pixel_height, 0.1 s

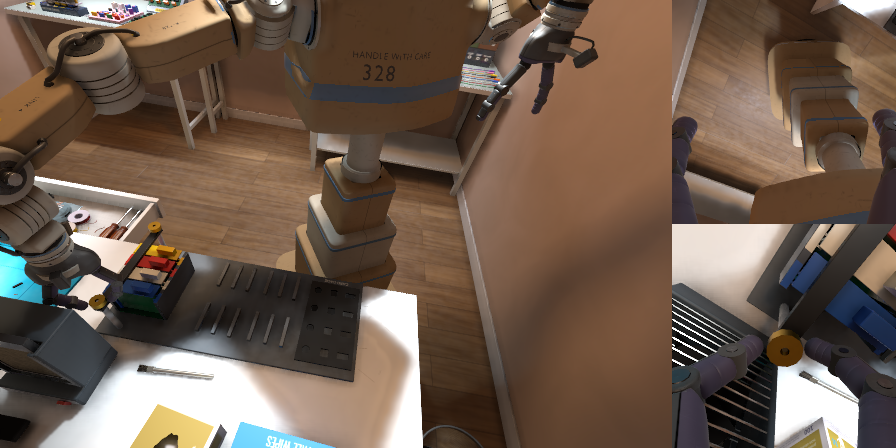R -396 569 296, 0 100 1, 91 0 42, 30, tips 0 -24 146, 0 23 146. L 381 251 588, 0 100 0, -93 0 -38, 126, tips 0 75 146, 0 -74 147. Base. Camera 689, 8 72 69, 99 -11 0

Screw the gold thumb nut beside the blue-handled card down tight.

R095299121500485500501t500500500i500500500 L510109438 B500500500
